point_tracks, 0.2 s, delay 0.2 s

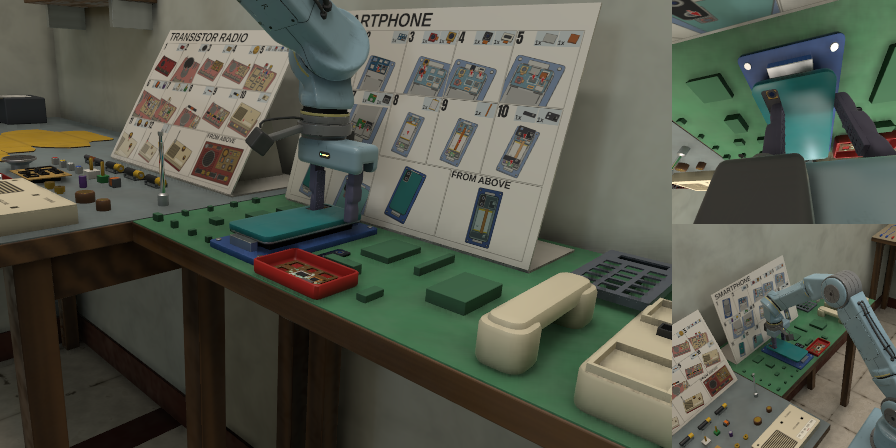R -21 -28 755, -6 95 29, 72 24 -65, 50. Camera 222, 4 -96 -28
0: (324.2, 109.7, 0.720)
1: (301.3, 195.9, 0.778)
2: (338.3, 207.5, 0.732)

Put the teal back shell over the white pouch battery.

0: (323.5, 109.7, 0.720)
1: (296.9, 194.6, 0.783)
2: (341.8, 208.7, 0.728)
